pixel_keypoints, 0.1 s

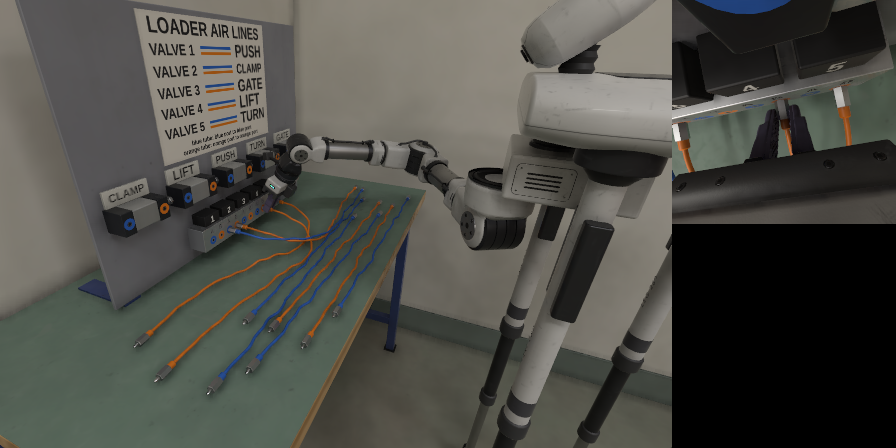R -207 -53 1083, -47 69 55, 39 -39 83, 14. Base. Camera 503, 2 -90 -44

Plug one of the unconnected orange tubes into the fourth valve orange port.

R448429500429477494438469505 B500500500
